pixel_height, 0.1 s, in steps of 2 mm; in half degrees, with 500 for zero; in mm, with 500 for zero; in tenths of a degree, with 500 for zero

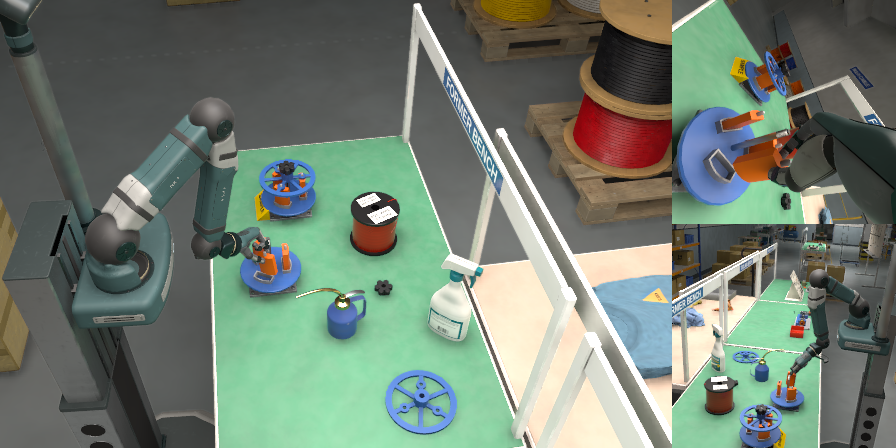R -203 1389 1302, 47 88 4, 36 -23 90, 6, tips 15 32 124, 15 63 125, 7 45 63. Base. Camera 2420, 0 70 72, 100 0 0

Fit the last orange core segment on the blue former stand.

R258256509500496500494t500508498i501493498m500500500 B500500500
